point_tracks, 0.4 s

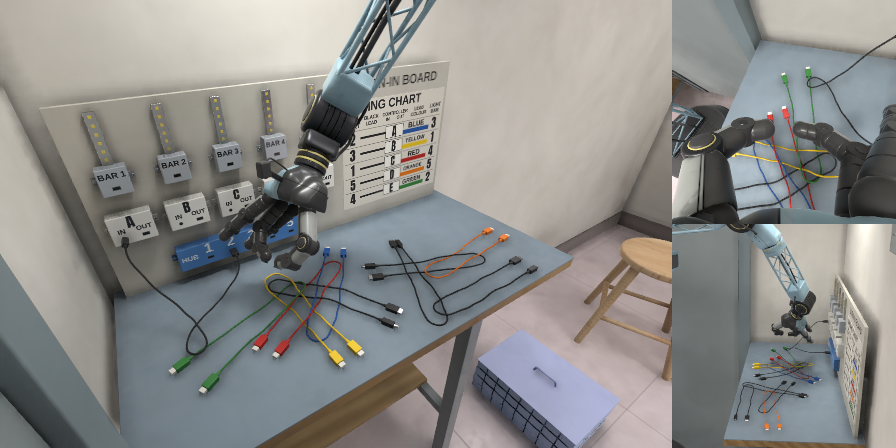R -112 68 591, -36 93 -9, -71 -21 68, 21, tips 0 -23 158, 30 124 157, 0 21 160, -30 125 157. Camera 505, -3 -86 -51
0: (296.1, 198.5, 0.602)
1: (277.6, 265.5, 0.577)
2: (263.8, 258.8, 0.605)
3: (0.000, -0.023, 0.158)
4: (0.030, 0.124, 0.157)
5: (0.000, 0.021, 0.160)
6: (-0.030, 0.125, 0.157)

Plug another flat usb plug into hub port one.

0: (313.6, 208.9, 0.619)
1: (315.0, 276.5, 0.593)
2: (293.1, 273.5, 0.606)
3: (0.000, -0.024, 0.158)
5: (0.000, 0.022, 0.160)
